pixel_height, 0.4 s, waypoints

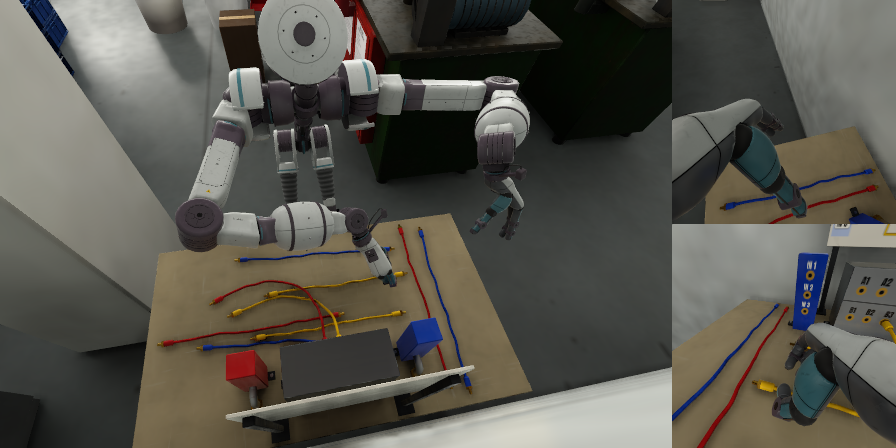R 220 1021 488, 49 87 9, 18 0 -98, 15, tips 24 33 133, 26 84 135, 9 54 93. L 483 788 511, -27 79 -54, -89 -42 -16, 119, tips 22 14 152, 30 -130 154, 6 -130 154. Base. Camera 1069, 2 83 56, 100 -3 0

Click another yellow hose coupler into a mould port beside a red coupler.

R391272041500500499501t500500500i500500500m500500499 L491231281
